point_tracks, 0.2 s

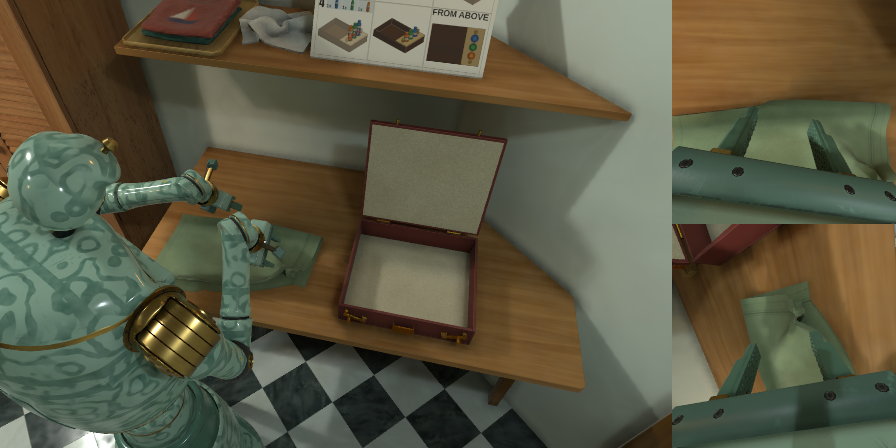R -172 76 1282, 28 28 92, -22 95 -23, 60. L -322 -63 1423, 25 16 95, 89 35 -29, 60. Base. Camera 1184, 1 -66 -75
0: (252.4, 240.0, 1.172)
1: (275.4, 236.9, 1.291)
2: (268.1, 265.2, 1.273)
10: (207.7, 193.7, 1.308)
11: (239.0, 206.8, 1.411)
12: (217.3, 197.8, 1.434)
base: (0.000, 0.000, 0.000)

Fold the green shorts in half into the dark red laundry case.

0: (251.4, 239.3, 1.174)
1: (274.6, 237.2, 1.293)
2: (266.5, 265.2, 1.274)
10: (208.7, 193.2, 1.309)
11: (239.6, 206.8, 1.412)
12: (217.8, 197.8, 1.435)
